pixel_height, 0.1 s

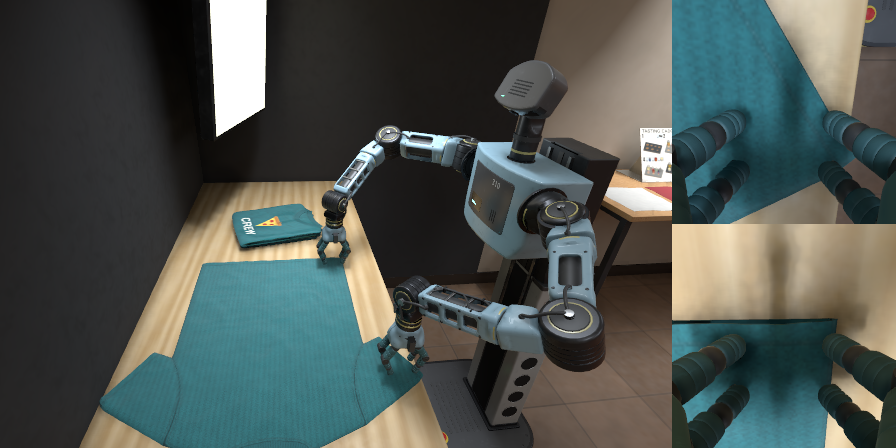R 16 750 1111, 0 100 0, 99 0 12, 46, tips 19 -31 131, 19 31 131, -19 31 131, -19 -31 131. L 189 750 649, 0 100 0, 99 0 12, 46, tips 19 31 131, 19 -31 131, -19 -31 131, -19 31 131. Base. Camera 778, 2 48 88, 100 -4 0

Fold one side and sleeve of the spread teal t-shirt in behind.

R332257025500500500500t500500500i500500500m500500500r500500500 L399363025500500500499t500500499i500500500m500500500r500500500
